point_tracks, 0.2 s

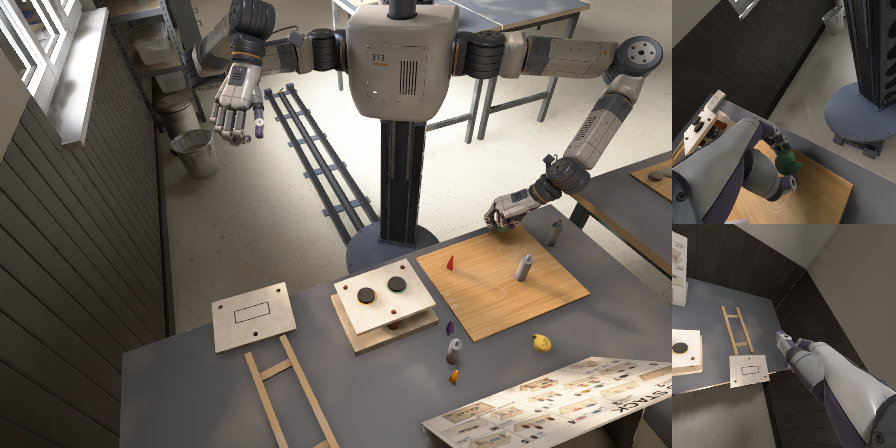R -172 -188 817, 8 70 71, -38 68 -63, 0, tips 65 95 80, 23 81 105, 5 84 111, -13 79 106, -32 69 91. L 474 1 1101, 8 70 71, 98 9 -20, 33, tips 15 -22 124, 23 -70 125, 6 -71 125, -10 -42 57, -22 -41 52. Base. Camera 878, -8 -70 -71
0: (238.7, 79.0, 0.732)
1: (255.6, 131.3, 0.823)
2: (250.8, 136.4, 0.811)
3: (0.065, 0.095, 0.080)
4: (0.023, 0.081, 0.105)
5: (0.005, 0.084, 0.111)
6: (-0.013, 0.079, 0.106)
7: (-0.032, 0.069, 0.091)
10: (512.3, 191.2, 1.016)
11: (511.8, 224.0, 1.096)
12: (492.1, 222.4, 1.106)
13: (0.015, -0.022, 0.124)
14: (0.023, -0.070, 0.125)
15: (0.006, -0.071, 0.125)
16: (-0.010, -0.042, 0.057)
17: (-0.022, -0.041, 0.052)
base: (0.000, 0.000, 0.000)

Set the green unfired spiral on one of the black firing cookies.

0: (238.6, 79.1, 0.732)
1: (255.5, 131.4, 0.823)
2: (250.6, 136.5, 0.811)
3: (0.064, 0.096, 0.080)
4: (0.024, 0.081, 0.105)
6: (-0.014, 0.078, 0.106)
7: (-0.031, 0.069, 0.091)
10: (506.3, 193.4, 1.003)
11: (503.3, 225.3, 1.087)
12: (489.4, 225.8, 1.090)
13: (0.016, -0.029, 0.123)
14: (0.023, -0.066, 0.125)
15: (0.006, -0.067, 0.124)
17: (-0.021, -0.041, 0.053)
